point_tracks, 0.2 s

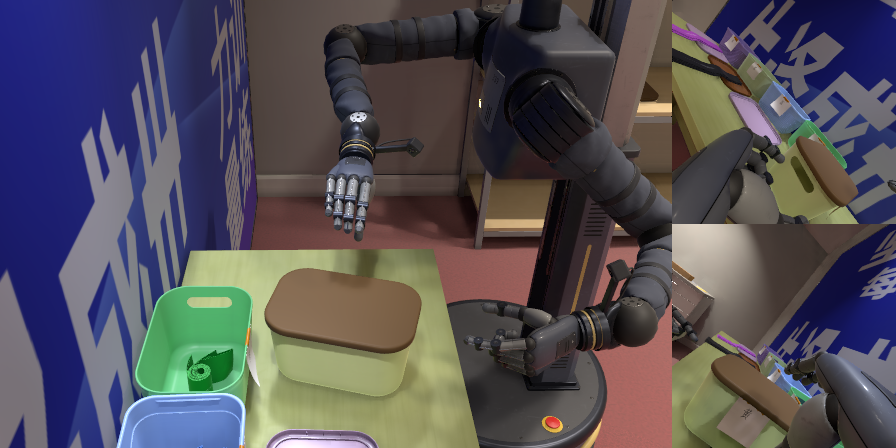R 35 11 1144, -8 99 -13, -8 -14 -99, 96, tips 15 -12 123, 21 106 124, 4 106 125, -12 106 122, -28 105 102. L 218 150 1035, -88 -18 44, 47 -49 74, 44, tips 15 -6 124, 15 -87 126, 7 -43 74, -10 -40 66, -21 -39 60. Camera 814, 1 -83 -56
0: (361.9, 158.4, 1.159)
1: (357.8, 233.8, 1.201)
2: (354.3, 224.7, 1.086)
3: (0.015, -0.012, 0.123)
4: (0.021, 0.106, 0.124)
5: (0.004, 0.106, 0.125)
6: (-0.012, 0.106, 0.122)
7: (-0.028, 0.105, 0.102)
10: (564.0, 344.1, 0.982)
11: (488.0, 311.1, 1.058)
12: (474.6, 336.8, 1.011)
13: (0.015, -0.006, 0.124)
14: (0.015, -0.087, 0.126)
15: (0.007, -0.043, 0.074)
16: (-0.010, -0.040, 0.066)
17: (-0.021, -0.039, 0.060)

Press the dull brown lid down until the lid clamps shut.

0: (362.1, 154.3, 1.165)
1: (358.2, 229.5, 1.207)
2: (354.9, 220.0, 1.092)
3: (0.015, -0.012, 0.124)
5: (0.004, 0.106, 0.126)
6: (-0.012, 0.106, 0.121)
10: (570.0, 343.8, 0.977)
11: (493.5, 310.3, 1.054)
12: (479.9, 336.7, 1.006)
13: (0.015, -0.005, 0.124)
14: (0.015, -0.088, 0.126)
